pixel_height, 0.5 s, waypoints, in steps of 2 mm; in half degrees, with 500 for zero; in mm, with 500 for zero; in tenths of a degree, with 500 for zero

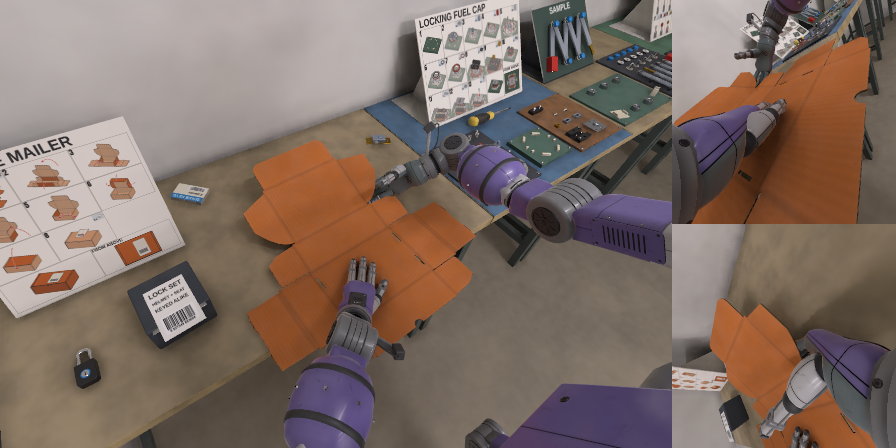R 105 623 629, -81 0 -59, -34 82 46, 96, tips 15 -12 123, 21 106 124, 4 107 125, -12 107 122. L 79 737 366, 2 98 20, -16 20 -97, 34, tips 55 -104 74, 26 -147 93, 4 -158 96, -18 -148 94. Base. Camera 1520, 3 77 64, 100 -3 0

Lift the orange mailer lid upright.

R377188461521499515500t500500500i501498501r500500500 L360313386493500501484t500500500i502507509m501512514r501506507 B500500500
